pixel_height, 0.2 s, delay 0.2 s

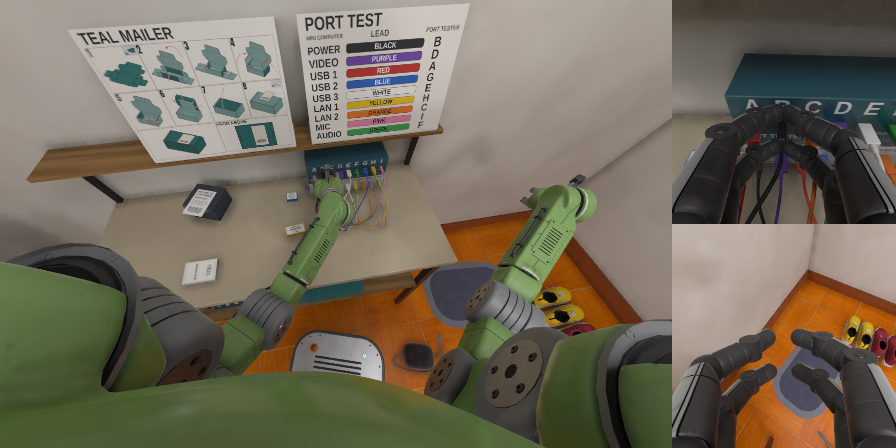R 653 576 428, 55 67 50, 68 0 -74, 13, tips 18 -14 147, 18 14 146, -18 15 147, -18 -15 147. L -41 602 575, -16 39 91, 98 0 18, 0, tips 18 4 147, 18 -7 148, -18 -9 147, -18 5 146. Base. Camera 738, 0 85 52, 100 0 0

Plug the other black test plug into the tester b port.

R540203162500500500499t500500500i500500500m500501500r500500500 L324175136500500500500t500491495i500515493m500514494r500489495 B500500500
